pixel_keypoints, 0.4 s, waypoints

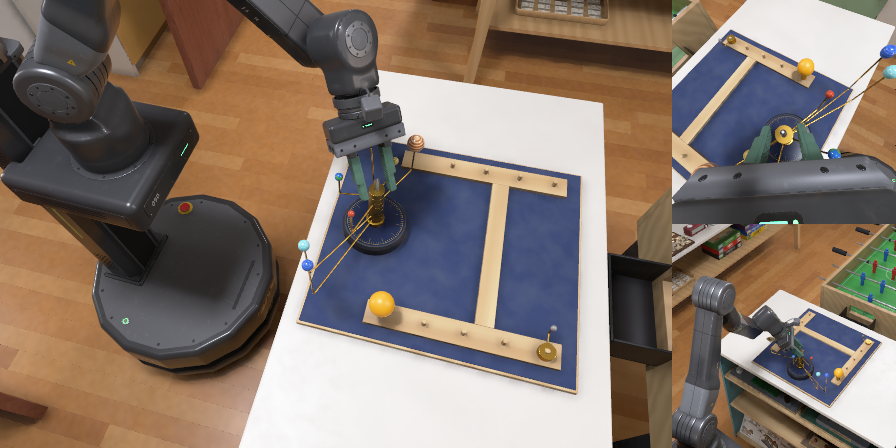R 65 -58 755, 24 87 43, -93 33 -15, 37. Camera 758, -4 -51 -86

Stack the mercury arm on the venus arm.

R529324466
